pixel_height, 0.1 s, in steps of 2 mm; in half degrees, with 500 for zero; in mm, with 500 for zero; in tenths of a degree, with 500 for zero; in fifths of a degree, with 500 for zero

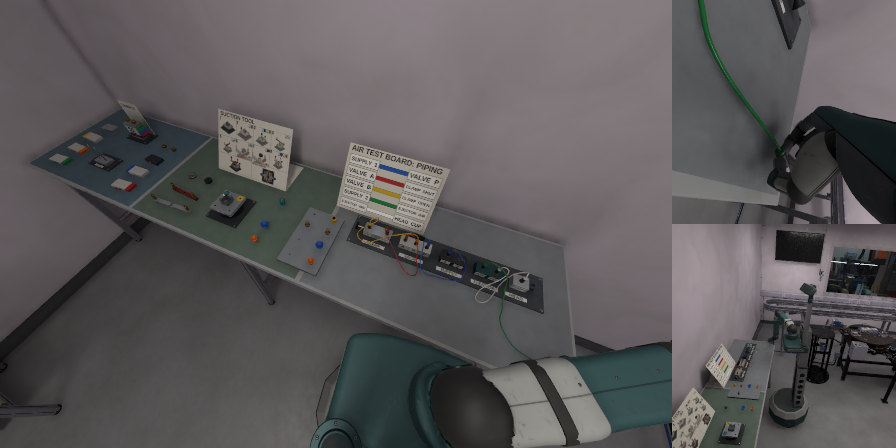R 719 927 47, 38 84 -40, 72 1 70, 2, tips 19 33 107, 19 56 108, 7 44 64. Base. Head 18 55. Camera 1799, 0 82 58, 100 0 0

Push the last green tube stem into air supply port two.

R570373453509506500498t500511493i503485491m500501498
